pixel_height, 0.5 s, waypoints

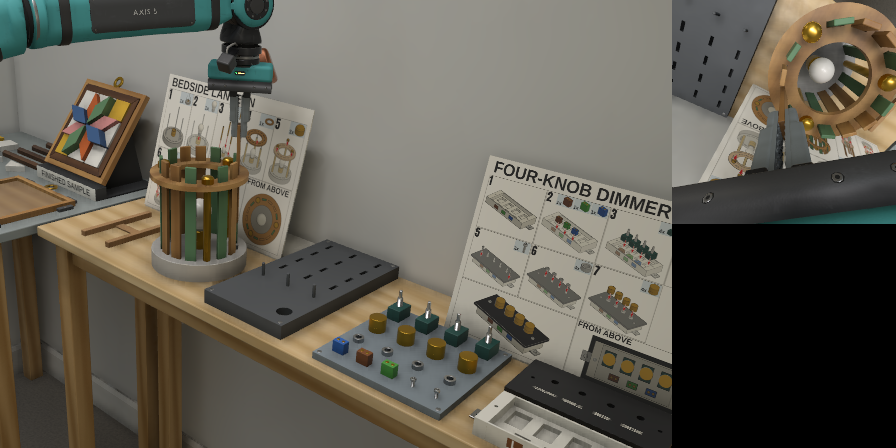R -151 350 1340, 0 100 0, -100 0 -5, 5. Camera 619, 3 36 93, 100 -7 0

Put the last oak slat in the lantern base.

R238153223500500500495
